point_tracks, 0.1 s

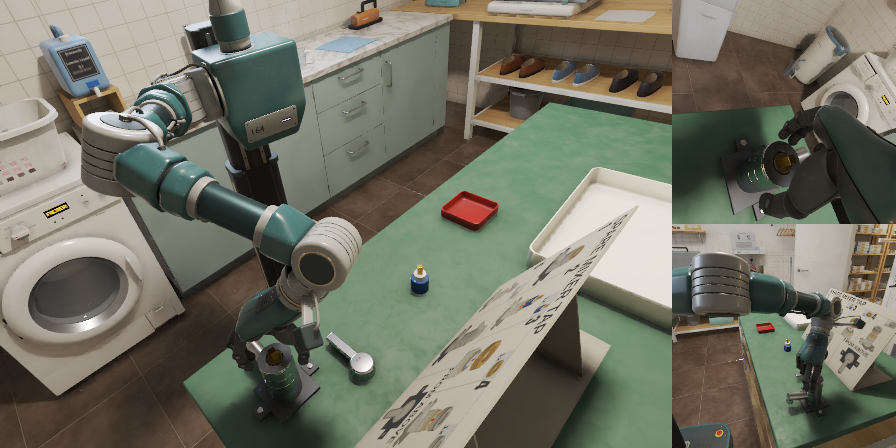R -92 203 592, 11 78 62, -99 7 10, 68, tips 15 5 124, 23 88 126, 6 88 125, -10 40 66, -22 40 59. Camera 602, -12 -78 -62
0: (254.9, 306.2, 0.518)
1: (302.7, 356.6, 0.588)
2: (246.0, 358.5, 0.597)
3: (0.015, 0.005, 0.124)
4: (0.023, 0.088, 0.126)
5: (0.006, 0.088, 0.125)
6: (-0.010, 0.040, 0.066)
7: (-0.022, 0.040, 0.059)

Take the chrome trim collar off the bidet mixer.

0: (254.9, 306.2, 0.518)
1: (299.3, 356.7, 0.588)
2: (249.2, 358.4, 0.596)
3: (0.015, 0.011, 0.124)
4: (0.023, 0.084, 0.126)
5: (0.006, 0.083, 0.125)
7: (-0.021, 0.040, 0.058)
